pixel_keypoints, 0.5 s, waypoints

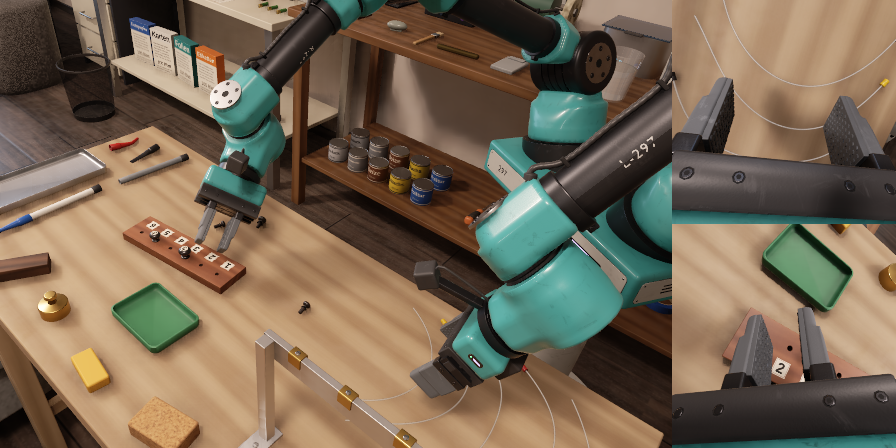R -187 23 822, -30 90 -32, -87 -39 -29, 25. L 131 164 661, -48 50 72, 54 -48 69, 77. Camera 599, 6 -79 -61

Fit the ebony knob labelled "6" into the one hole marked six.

R416422471415539501393531474 L675644500620661500588738500
